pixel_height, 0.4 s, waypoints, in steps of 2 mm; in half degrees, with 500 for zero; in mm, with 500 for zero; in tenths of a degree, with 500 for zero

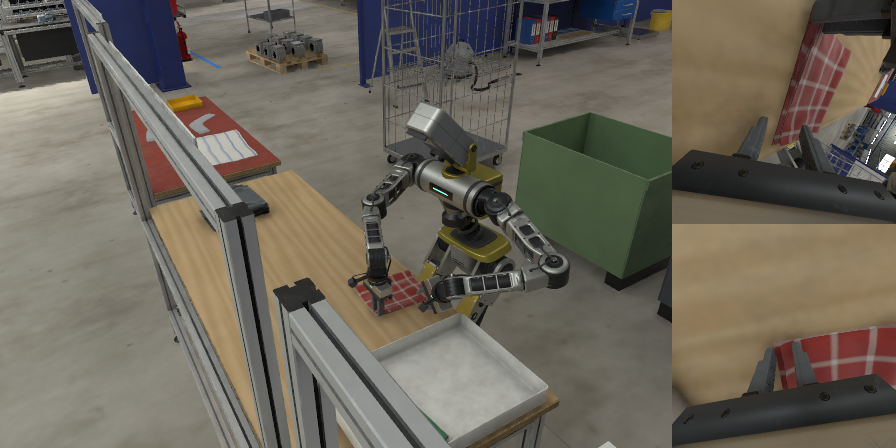R 72 1156 1372, 0 100 0, -46 0 89, 24. L 225 1136 1388, -33 70 63, -32 -72 62, 44. Base. Camera 1977, -3 51 86, 100 6 0

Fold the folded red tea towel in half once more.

R376307411500499500492 B500500500
